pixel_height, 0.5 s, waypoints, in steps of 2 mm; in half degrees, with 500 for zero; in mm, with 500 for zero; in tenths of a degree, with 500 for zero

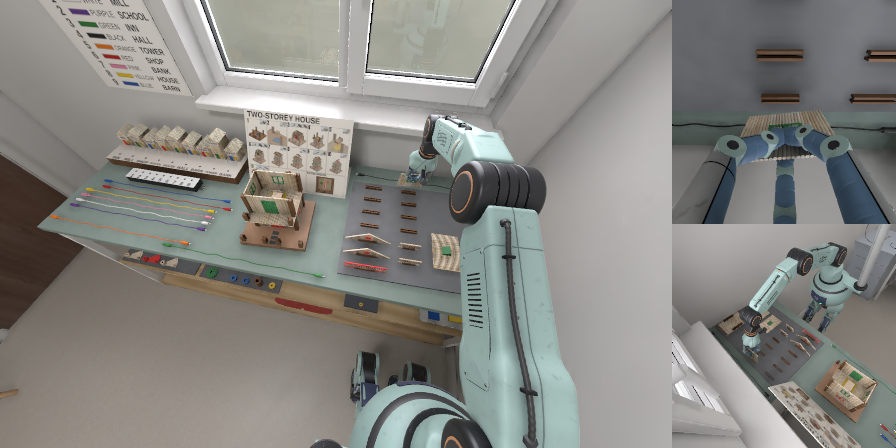R 301 628 620, 3 98 22, -77 -11 63, 0, tips 0 -6 146, 6 2 145, -9 7 146. Base. Camera 1478, 0 84 54, 100 0 0

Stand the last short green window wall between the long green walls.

R383168465500439501522t500520487i475487479m526483480 B500500500
